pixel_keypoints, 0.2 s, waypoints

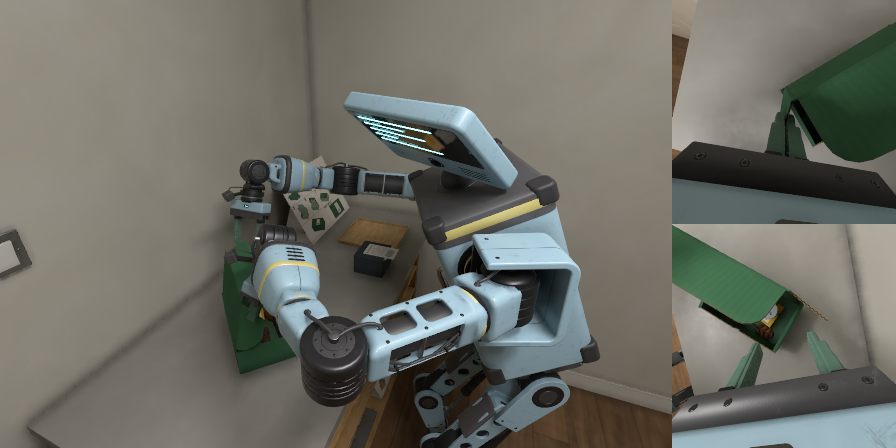R -264 52 1075, -13 99 11, -91 -16 38, 63. L -192 212 846, -32 85 43, 32 -32 89, 2. Base. Camera 754, -2 -90 -44

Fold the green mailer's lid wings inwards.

R414465502423527504399522497 L429575492418632491414636499 B500500500
